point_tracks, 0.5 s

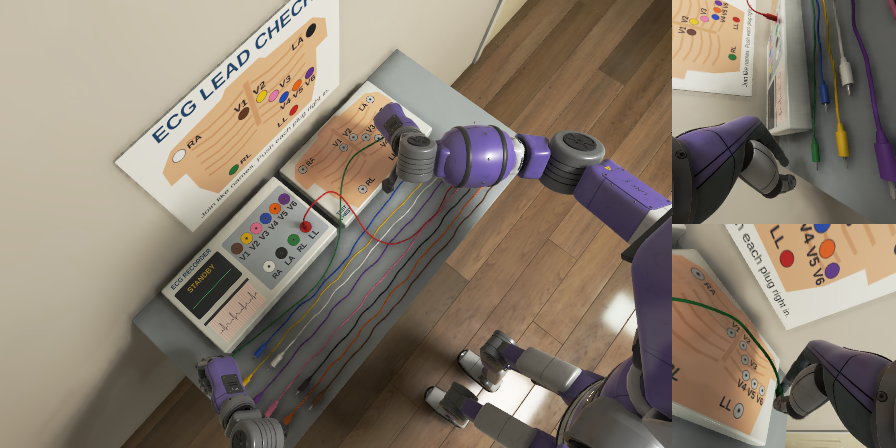R 139 -214 1041, 36 -13 93, -62 -77 13, 1, tips 14 36 124, 16 57 125, 7 45 63, -10 43 56. L -266 314 946, -70 25 67, 9 96 -27, 5, tips 15 -32 124, 16 -62 125, 6 -43 74, -10 -40 66. Base. Camera 1054, -1 -29 -96
0: (383.2, 123.9, 0.930)
1: (400.0, 131.2, 1.039)
2: (394.1, 124.3, 1.042)
3: (0.014, 0.036, 0.124)
4: (0.016, 0.057, 0.125)
5: (0.007, 0.045, 0.063)
6: (-0.010, 0.043, 0.056)
10: (237.1, 375.0, 0.865)
11: (204.5, 383.5, 0.943)
12: (204.3, 370.4, 0.949)
13: (0.015, -0.032, 0.124)
14: (0.016, -0.062, 0.125)
15: (0.006, -0.043, 0.074)
16: (-0.010, -0.040, 0.066)
base: (0.000, 0.000, 0.000)

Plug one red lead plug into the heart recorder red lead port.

0: (390.9, 115.3, 0.883)
1: (391.7, 138.8, 1.000)
2: (386.4, 131.5, 1.003)
3: (0.016, 0.047, 0.120)
4: (0.018, 0.046, 0.121)
10: (237.1, 375.0, 0.866)
11: (204.5, 383.4, 0.943)
12: (204.3, 370.4, 0.949)
14: (0.015, -0.061, 0.126)
16: (-0.010, -0.041, 0.066)
